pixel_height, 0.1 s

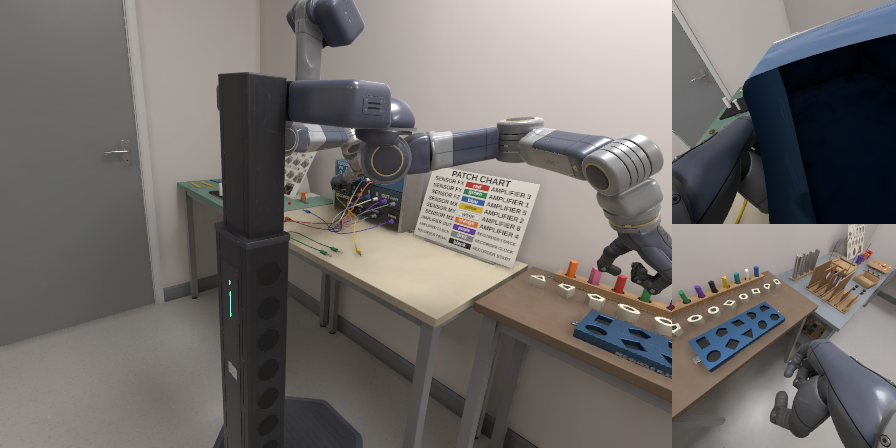R 509 248 551, 2 90 44, 90 18 -39, 10, tips 17 29 106, 18 65 108, 6 43 74, -10 40 66, -21 39 59. L 49 383 1707, 4 90 44, 75 26 -61, 2, tips 17 -34 107, 19 -56 108, 7 -46 63, -10 -43 55, -22 -42 51. Base. Camera 496, 2 30 95, 100 -6 0

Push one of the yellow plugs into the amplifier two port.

R623279248500500500499t500500500i500500500m500500500r500500499l499500500 L342191114500500500498t506477486i505520486m500500500r500501500l501500500 B500500500
